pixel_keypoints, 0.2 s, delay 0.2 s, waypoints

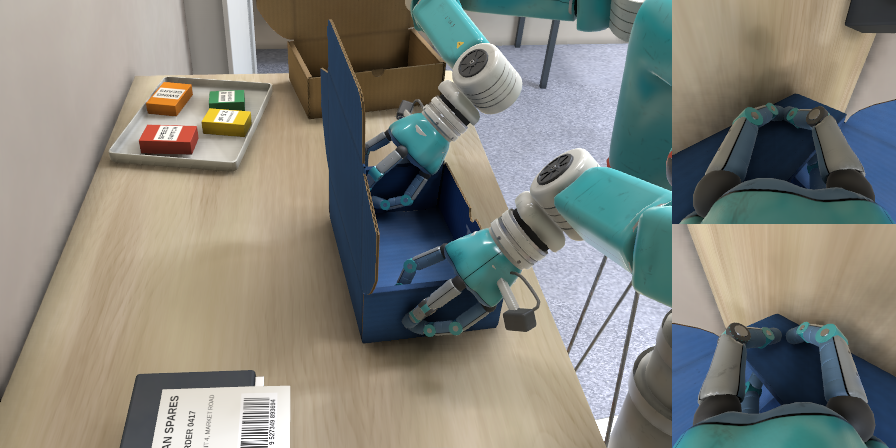R 41 -42 935, -71 66 25, 63 75 -20, 14, tips 0 -13 119, 13 0 118, 0 15 119, -15 0 120. L 85 102 754, -71 61 35, -39 8 -92, 11, tips 0 6 122, 6 0 122, 0 -19 120, -18 0 121. Base. Camera 573, 0 -79 -61

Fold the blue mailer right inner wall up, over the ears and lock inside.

R593369509521449509536473510t500501500i498500500m500498500r505500498 L662555514573654513577650500t500485490i478500484m500517492r518500491 B500500500
